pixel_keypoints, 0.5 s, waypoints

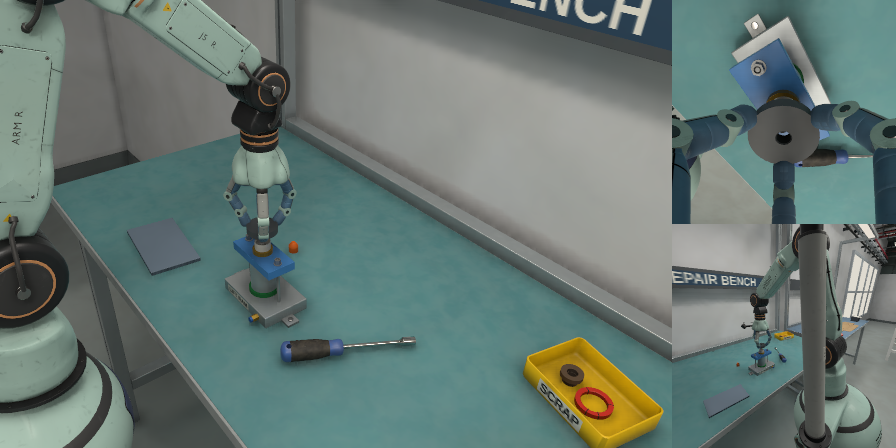R -126 0 1020, -4 83 55, 93 23 -28, 45, tips 0 -31 146, 27 15 145, -27 15 146. Base. Camera 1591, 3 -83 -55

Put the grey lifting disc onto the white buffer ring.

R424422511413508509439518513t500513496i483491493m517489493
